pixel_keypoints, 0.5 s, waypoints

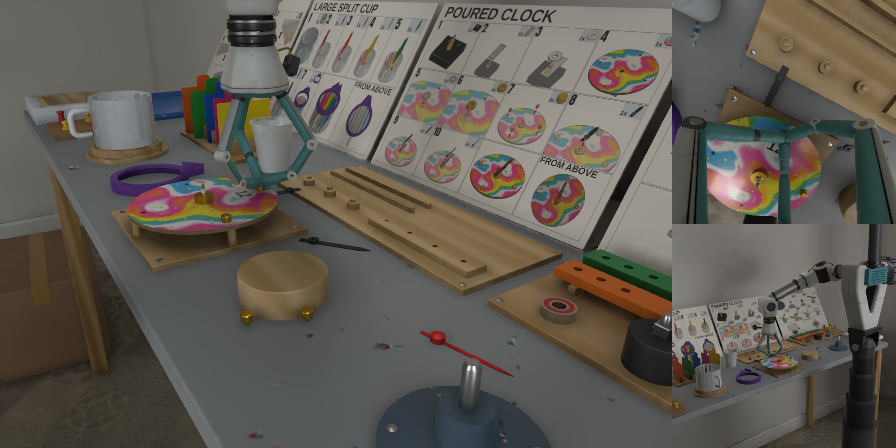R -103 -34 750, 0 92 39, 49 34 -80, 0, tips 0 -4 166, 5 4 167, -5 4 167. Camera 284, 0 -92 -39

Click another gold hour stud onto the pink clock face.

R421347506422471508429479503t500507496i491494495m509494494
